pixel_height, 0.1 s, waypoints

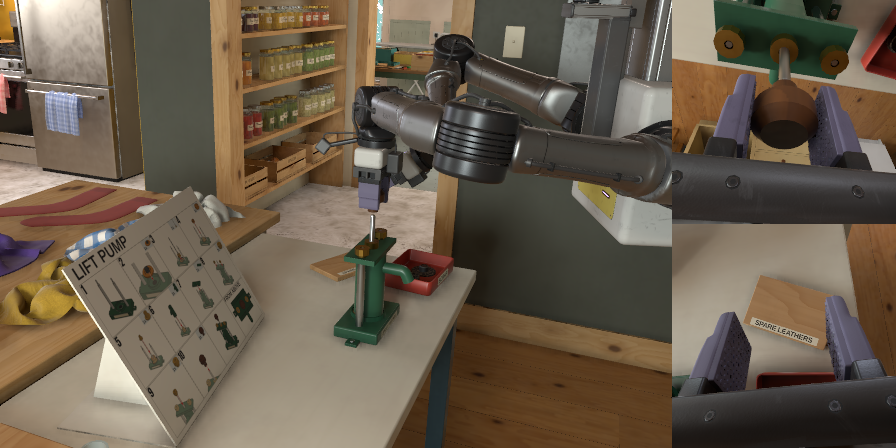R 117 404 1435, -73 62 29, 37 0 93, 57. L 81 361 1163, 0 100 0, 38 0 93, 41. Base. Camera 617, 1 33 94, 100 -3 0

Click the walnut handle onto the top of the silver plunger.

R381181213 L373204243500499500490 B499500500
